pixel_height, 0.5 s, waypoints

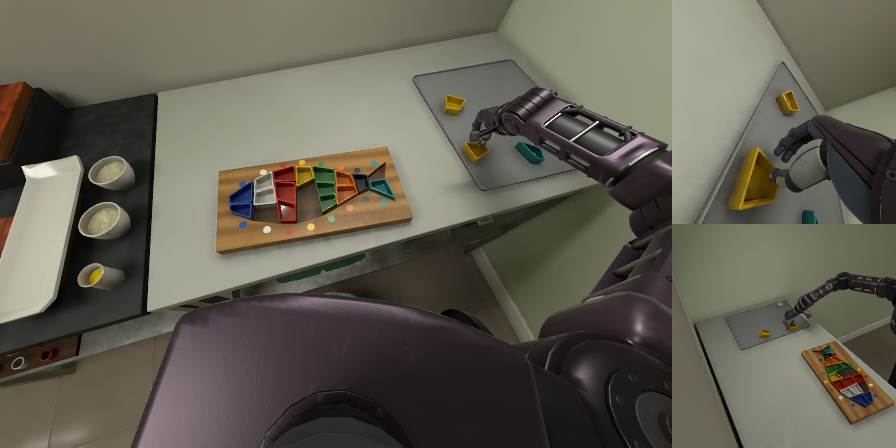R 387 458 461, 27 96 5, -2 -5 100, 15, tips 12 26 104, 20 53 105, 6 53 105, -8 34 55, -18 33 50. Base. Camera 503, 0 91 41, 100 0 0

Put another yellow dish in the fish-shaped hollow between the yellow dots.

R474143024500499501488t500506500i500492500m500494500r500500499l500500500 B500500500
